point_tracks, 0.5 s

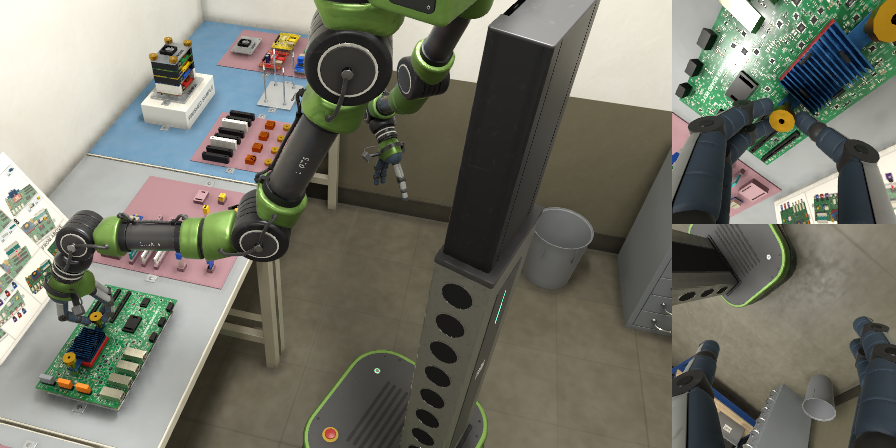R 165 -108 1839, 9 89 45, -43 -37 82, 126, tips 0 -75 146, 12 74 147, -12 74 147. L -507 194 1303, 12 66 74, -91 37 -17, 19, tips 0 19 145, 12 -18 147, -12 -17 147. Base. Camera 2000, 2 -72 -70
0: (388.7, 148.3, 1.784)
1: (403.6, 194.8, 1.779)
2: (378.6, 178.7, 1.899)
3: (0.000, -0.075, 0.146)
4: (0.012, 0.074, 0.147)
5: (-0.012, 0.074, 0.147)
10: (68.3, 281.7, 1.214)
11: (84.2, 319.0, 1.300)
12: (102.6, 311.7, 1.307)
13: (0.000, 0.019, 0.145)
14: (0.012, -0.018, 0.147)
15: (-0.012, -0.017, 0.147)
base: (0.000, 0.000, 0.000)

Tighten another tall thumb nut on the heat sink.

0: (388.5, 148.3, 1.785)
1: (403.5, 194.8, 1.779)
2: (378.5, 178.7, 1.899)
10: (75.9, 286.5, 1.206)
11: (90.0, 327.2, 1.287)
12: (97.9, 305.1, 1.318)
13: (0.000, 0.026, 0.145)
14: (0.012, -0.024, 0.147)
15: (-0.012, -0.024, 0.147)
base: (0.000, 0.000, -0.001)
